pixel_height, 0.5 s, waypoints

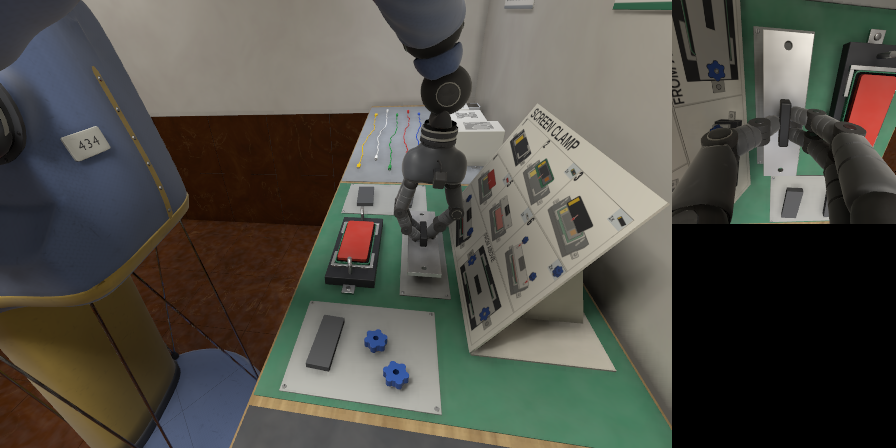R 153 376 565, -5 100 1, -98 -5 19, 8, tips 0 -15 176, 15 15 177, -15 15 177. Camera 445, -3 53 85, 100 6 0

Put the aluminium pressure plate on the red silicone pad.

R382205118500500500492t500520490i500486494m500486494
